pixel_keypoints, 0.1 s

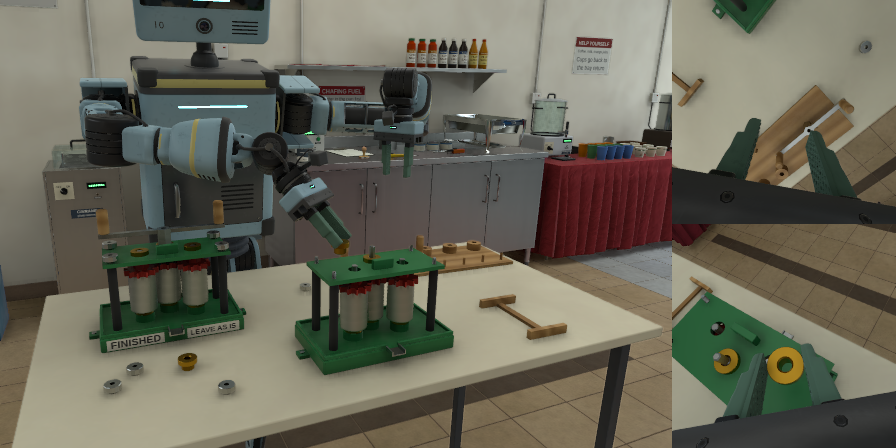R 7 26 1013, 64 77 -8, -39 24 -89, 34. L 148 -129 1307, -1 96 27, -80 -17 57, 47. Base. Camera 540, 1 -96 -27

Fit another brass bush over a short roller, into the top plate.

R476451515517518501514522532 L561345500 B500500500
